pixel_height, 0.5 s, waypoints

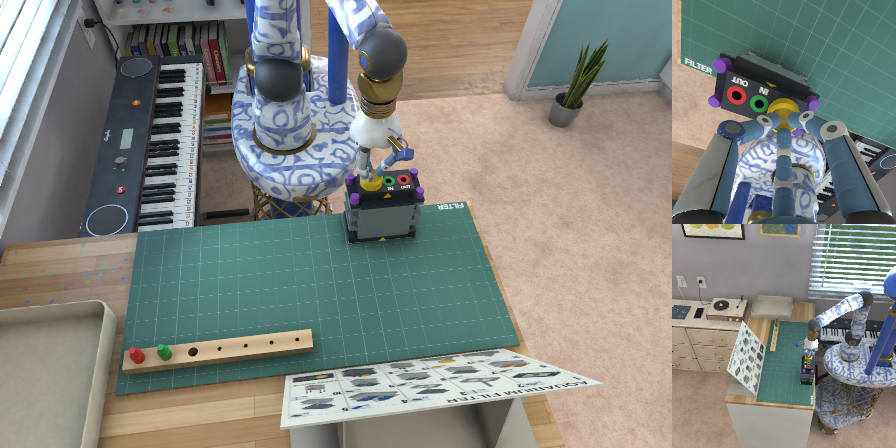R 83 673 626, 1 100 -2, -100 1 -2, 11, tips 0 -14 147, 12 6 147, -11 6 147. Base. Camera 873, 2 81 59, 100 -2 0

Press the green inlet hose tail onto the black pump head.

R372166209500500500501t500501500i500500500m499501499 B500500500
